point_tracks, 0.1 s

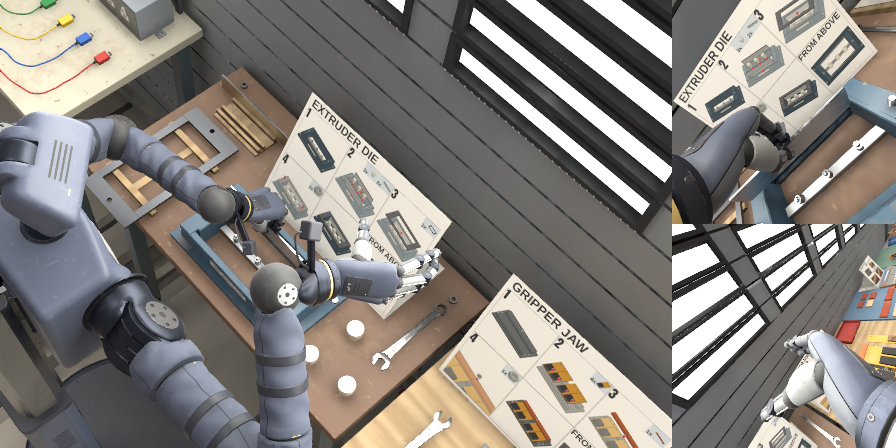R 94 26 1370, 42 -49 76, 88 42 -21, 96, tips 15 -12 123, 21 106 124, 4 106 125, -13 107 122, -28 104 102. L -141 10 1956, -4 41 91, -87 43 -23, 0, tips 17 -39 124, 22 -54 127, 5 -52 125, -13 -47 122, -28 -49 109. Base. Camera 2677, 6 -49 -87
0: (366.4, 283.7, 1.278)
1: (363.4, 224.2, 1.382)
2: (432.4, 256.8, 1.357)
3: (0.015, -0.012, 0.123)
4: (0.021, 0.106, 0.124)
5: (0.004, 0.106, 0.125)
6: (-0.013, 0.107, 0.122)
7: (-0.028, 0.104, 0.102)
10: (268.1, 203.6, 1.846)
11: (265.4, 229.4, 1.953)
12: (273.7, 225.4, 1.958)
13: (0.017, -0.039, 0.124)
14: (0.022, -0.054, 0.127)
15: (0.005, -0.052, 0.125)
16: (-0.013, -0.047, 0.122)
17: (-0.028, -0.049, 0.109)
base: (0.000, 0.000, 0.000)

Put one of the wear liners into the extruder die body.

0: (366.3, 284.6, 1.278)
1: (363.6, 224.8, 1.381)
2: (432.5, 257.7, 1.357)
10: (270.2, 202.6, 1.850)
11: (268.5, 228.1, 1.958)
12: (276.8, 224.1, 1.962)
13: (0.018, -0.075, 0.104)
14: (0.018, -0.027, 0.113)
15: (0.005, -0.046, 0.122)
16: (-0.011, -0.040, 0.118)
